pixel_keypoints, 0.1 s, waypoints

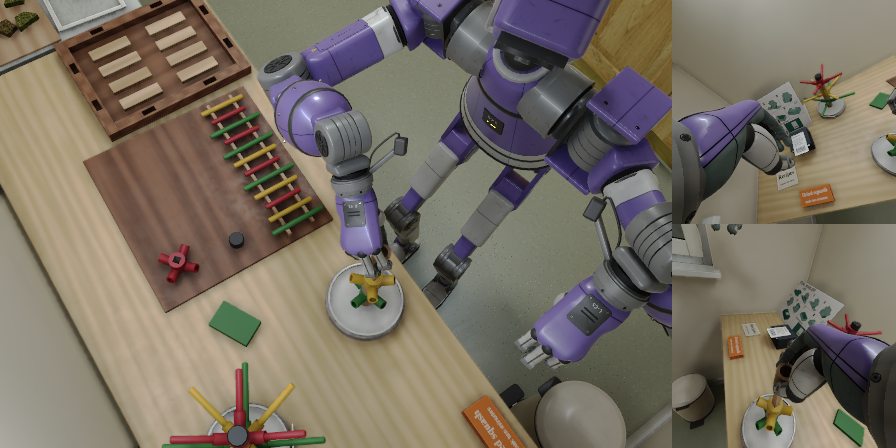R 78 50 1058, 33 45 83, -10 89 -45, 21, tips 14 29 124, 23 63 125, 5 67 125, -10 43 56. L 267 152 844, -6 40 92, 72 -62 32, 14, tips 15 -32 124, 23 -61 125, 6 -61 125, -10 -40 66. Base. Camera 1266, 6 -40 -92

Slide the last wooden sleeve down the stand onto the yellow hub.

R524494500546532497545553503t501524491i498489496m500487495r500500500 L735633501707654502689683500t500500500i500500500m500500500r500500500 B500500500
